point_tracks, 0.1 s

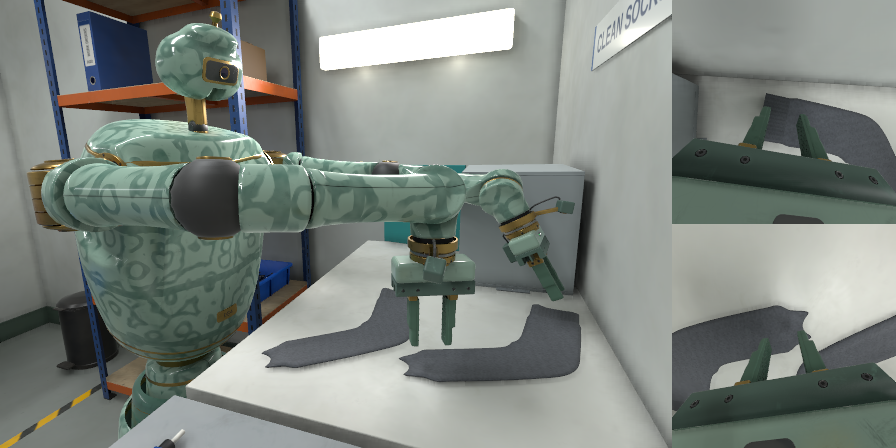R 142 168 569, 3 98 21, -100 3 -1, 38. L 415 124 715, 45 89 -11, -54 17 -83, 38. Base. Camera 1137, -3 -98 -20
0: (431.1, 258.1, 0.544)
1: (448.5, 333.9, 0.569)
2: (410.1, 335.3, 0.568)
10: (522.6, 232.0, 0.728)
11: (553.6, 293.4, 0.691)
12: (555.3, 283.9, 0.739)
base: (0.000, 0.000, 0.000)

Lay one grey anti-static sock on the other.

0: (430.5, 261.9, 0.545)
1: (447.9, 337.3, 0.570)
2: (409.5, 338.7, 0.570)
10: (521.9, 234.8, 0.731)
11: (552.8, 296.2, 0.693)
12: (554.4, 286.5, 0.742)
